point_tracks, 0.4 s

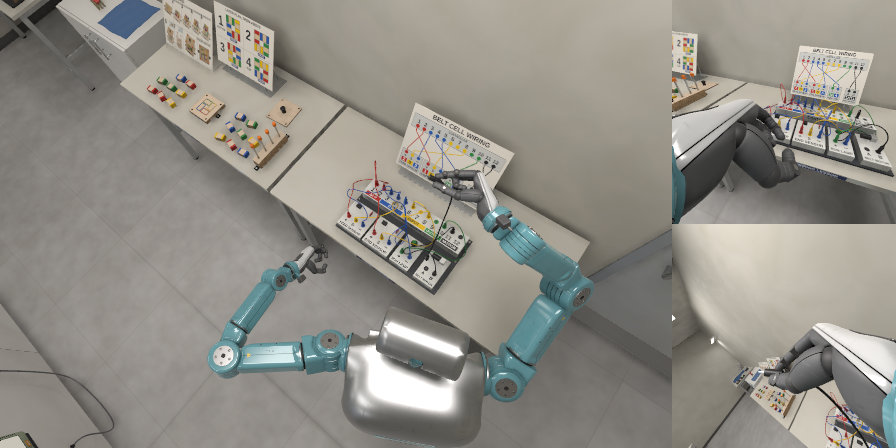R 241 -99 895, -92 -22 32, 33 -88 34, 1, tips 16 34 125, 16 57 127, 7 45 65. L -30 137 1401, 79 29 54, -7 92 -38, 9, tips 18 -30 106, 18 -64 108, 6 -43 74. Base. Camera 2387, -13 -39 -91
0: (494.1, 189.8, 0.857)
1: (438.2, 183.9, 0.892)
2: (440.4, 176.0, 0.899)
3: (0.016, 0.034, 0.125)
4: (0.016, 0.057, 0.127)
5: (0.007, 0.045, 0.065)
10: (298.7, 252.8, 1.336)
11: (326.4, 264.7, 1.395)
12: (327.0, 257.1, 1.406)
13: (0.018, -0.030, 0.106)
14: (0.018, -0.064, 0.108)
15: (0.006, -0.043, 0.074)
base: (0.000, 0.000, 0.000)

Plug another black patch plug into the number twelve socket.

0: (509.6, 198.8, 0.844)
1: (452.0, 195.5, 0.876)
2: (453.4, 187.7, 0.884)
3: (0.018, 0.044, 0.122)
4: (0.018, 0.047, 0.123)
15: (0.006, -0.044, 0.075)
